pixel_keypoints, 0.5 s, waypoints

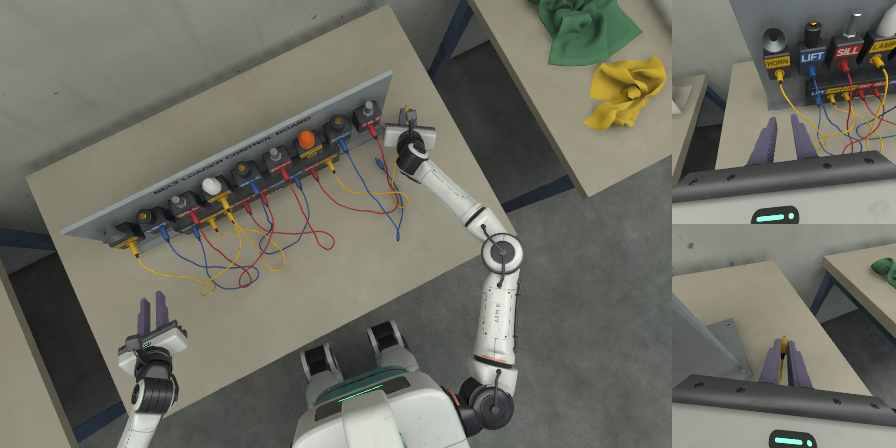R 200 -314 1276, 7 -62 78, 100 10 -1, 12. L -421 178 1030, -32 -54 77, 89 -45 5, 26. Base. Camera 1284, 0 -12 -99

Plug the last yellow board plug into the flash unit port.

R601365406589335413596334414 L318671500327607500308620500 B500500500
